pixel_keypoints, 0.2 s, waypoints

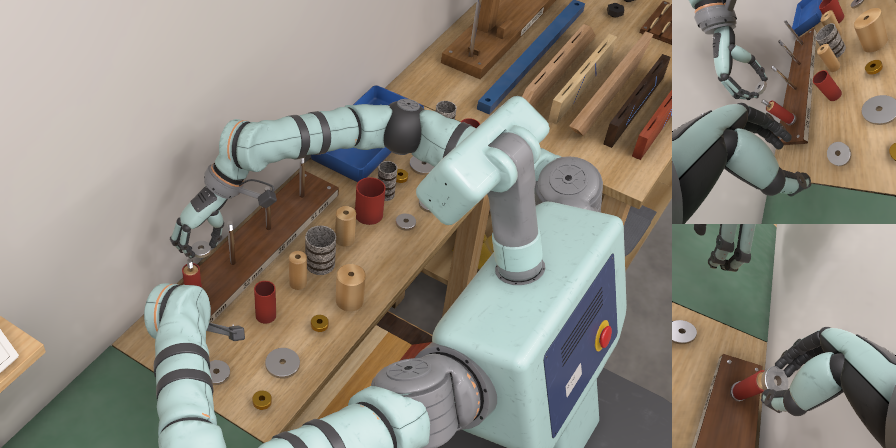R -224 38 1601, -2 69 72, -89 32 -33, 27, tips 13 20 104, 17 60 105, 3 60 105. L -212 171 1471, -3 69 72, 9 72 -69, 41, tips 12 -12 104, 18 -66 105, 3 -67 105. Base. Camera 1350, 3 -69 -72

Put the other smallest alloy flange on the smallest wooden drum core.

R348463501363535499345544502t500508498i500494499m500497499 L356588500362690499362638501t500500500i500500500m500501500 B500500500
